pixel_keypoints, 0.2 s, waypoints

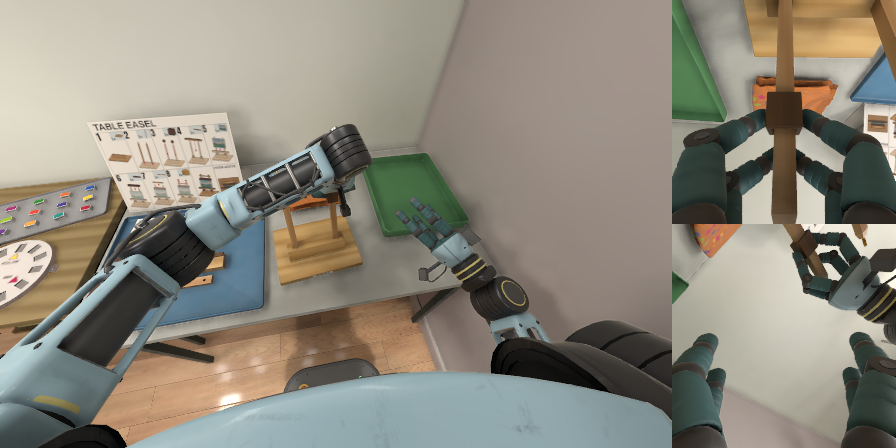R 179 -26 498, -55 -75 38, -54 -3 -84, 112, tips 19 -66 131, 19 66 131, -19 66 131, -19 -66 131. L -15 -96 575, -14 7 99, -96 22 -15, 22, tips 19 19 130, 19 -19 130, -19 -6 127, -19 5 126. Base. Camera 636, 0 -59 -81

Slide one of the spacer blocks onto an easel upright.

R619545500585484500571477500t500500500i500500500m500500500r500500500 L501454574490469562500466557t500484494i500528487m500513493r500487493 B500500500
